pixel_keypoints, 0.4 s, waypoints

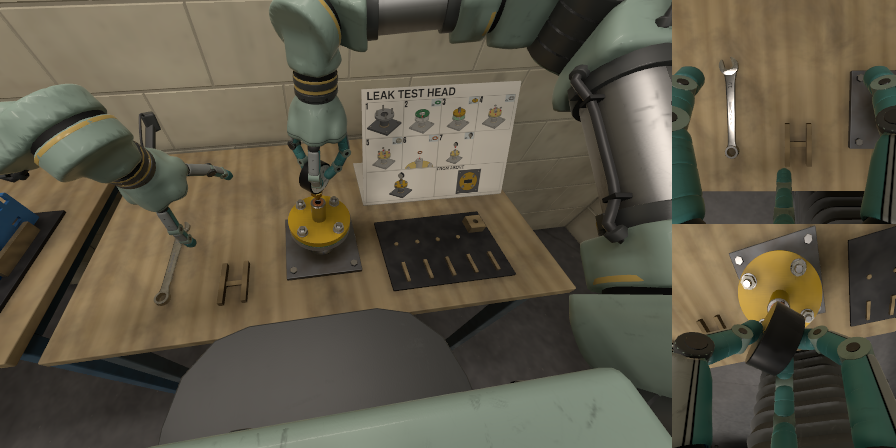R -30 -91 482, -2 60 80, 80 49 -35, 25, tips 0 -30 147, 13 9 145, -14 9 145. L -277 -47 492, -7 17 98, 80 -58 16, 142, tips 0 82 147, 71 -41 147, -71 -41 147. Base. Head -8 52. Camera 1387, 0 -62 -79

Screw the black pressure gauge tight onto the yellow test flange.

R482345518478427510491438523t500518493i498488497m501489497 L313428499389427499315497500t500500500i500500500m501500500
